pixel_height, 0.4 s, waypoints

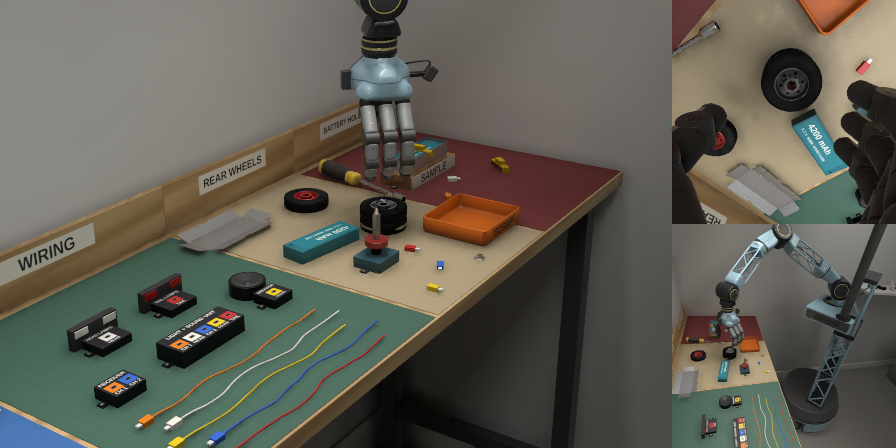R 65 579 1672, 0 100 0, 20 0 -98, 107, tips 0 -66 176, 30 64 178, 0 65 178, -30 63 178. Base. Camera 712, -1 39 92, 100 2 0

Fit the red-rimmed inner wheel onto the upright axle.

R310136136500468499497t500501500i500499500m500498500r500500500 B500500500
